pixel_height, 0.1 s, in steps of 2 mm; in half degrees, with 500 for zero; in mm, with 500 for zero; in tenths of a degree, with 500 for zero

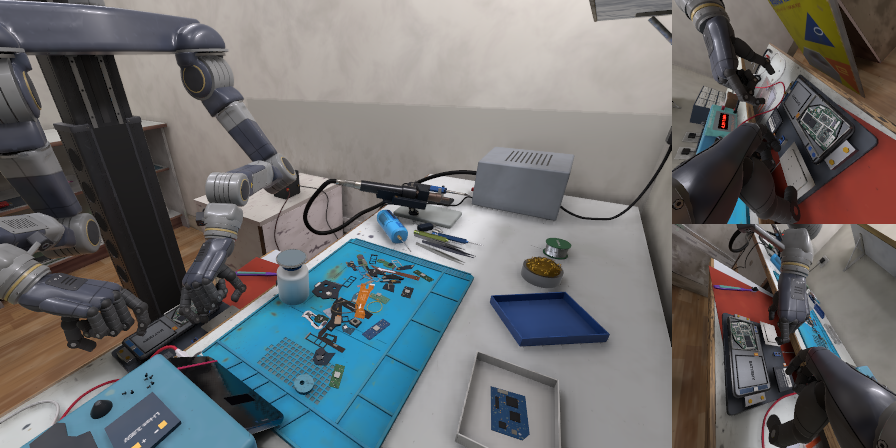R -371 387 381, 17 98 -10, 96 -14 23, 42, tips 15 7 117, 15 85 119, 7 43 74, -10 40 66, -21 39 59. L -234 415 469, 31 93 -21, 59 -2 81, 35, tips 15 -12 111, 15 -81 112, 6 -43 74, -10 -40 66, -21 -39 59. Base. Camera 1149, -2 45 89, 100 4 0

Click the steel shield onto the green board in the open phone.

R116338381500500500499t500501500i500500500m500500500r500500500l500500500 L222313365500500500501t499500500i500500500m500500500r500500500l500500500 B500500500
